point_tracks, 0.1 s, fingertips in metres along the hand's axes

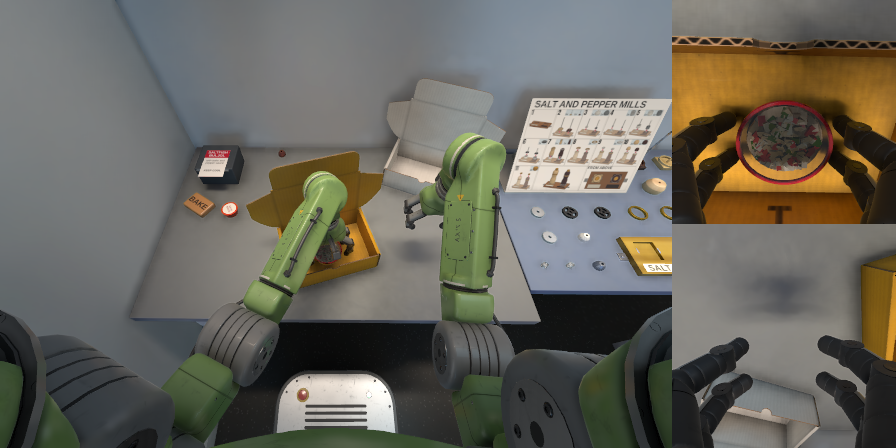R 226 -14 703, 0 36 93, -100 2 -1, 59, tips 19 -38 147, 18 37 147, -18 38 147, -18 -38 146. L -24 75 786, 0 54 84, -96 24 -16, 83, tips 18 50 146, 18 -49 147, -18 -49 146, -18 49 146. Base. Head 0 57. Camera 723, 0 -54 -84
0: (443.4, 195.8, 0.591)
1: (441.8, 217.1, 0.704)
2: (410.0, 217.7, 0.703)
3 thumb: (0.019, -0.038, 0.147)
4 index: (0.018, 0.037, 0.147)
5 middle: (-0.018, 0.038, 0.147)
6 ring: (-0.018, -0.038, 0.146)
10: (325.3, 227.0, 0.685)
11: (308.3, 254.8, 0.778)
12: (344.2, 245.5, 0.794)
13 thumb: (0.018, 0.050, 0.146)
14 index: (0.018, -0.049, 0.147)
15 middle: (-0.018, -0.049, 0.146)
16 ring: (-0.018, 0.049, 0.146)
base: (0.000, 0.000, 0.000)
head: (-0.002, 0.994)

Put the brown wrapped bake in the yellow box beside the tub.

0: (443.4, 195.8, 0.591)
1: (441.9, 217.1, 0.704)
2: (410.0, 217.7, 0.703)
4 index: (0.018, 0.037, 0.146)
5 middle: (-0.018, 0.038, 0.146)
10: (325.5, 226.1, 0.681)
11: (308.3, 254.1, 0.774)
12: (344.5, 244.7, 0.790)
13 thumb: (0.018, 0.049, 0.146)
14 index: (0.018, -0.050, 0.147)
15 middle: (-0.018, -0.050, 0.146)
16 ring: (-0.018, 0.050, 0.146)
